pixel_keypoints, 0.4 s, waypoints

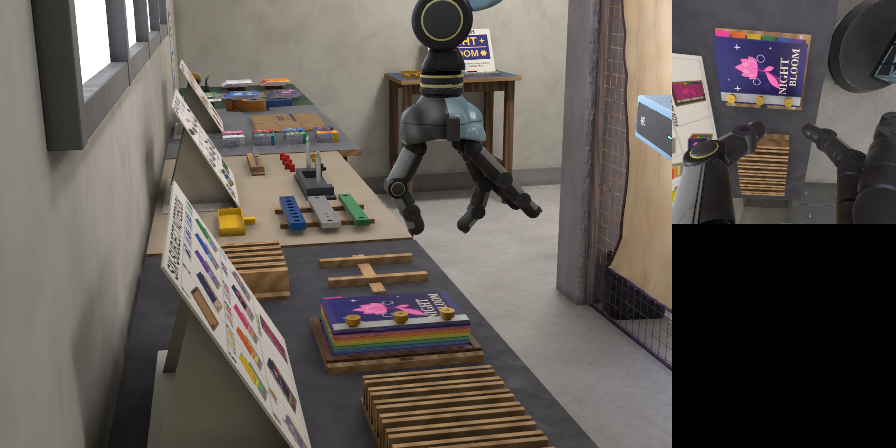R 149 -8 1254, 2 97 25, 99 -6 15, 48, tips 0 -37 176, 30 123 159, 0 34 178, -30 125 157. Camera 526, -2 -97 -26

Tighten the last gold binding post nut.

R605364500580490500629486501t500499501i500502498m500500500r500500500
